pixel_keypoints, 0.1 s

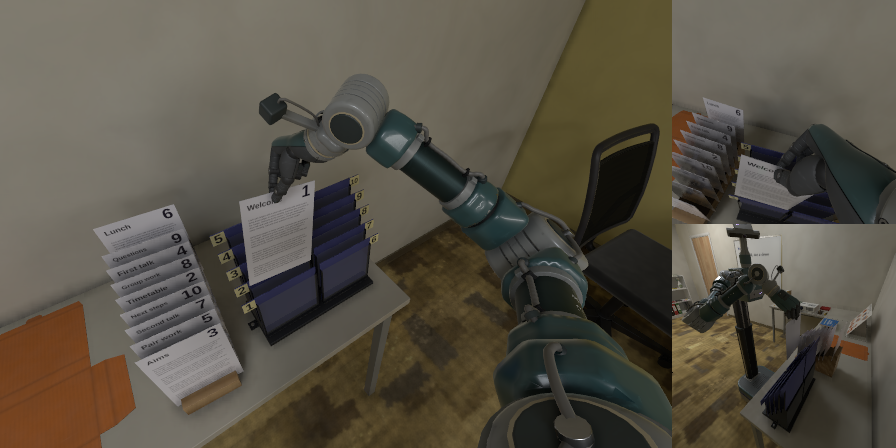R -107 -54 553, -37 78 50, -46 -62 63, 0, tips 15 41 124, 16 53 125, 6 44 66, -10 42 59, -21 40 54. Base. Camera 769, 0 -73 -69

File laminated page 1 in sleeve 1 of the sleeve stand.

R460383526442478525438469525t501505499i501496499m500500500r500500500l500500500 B500500500
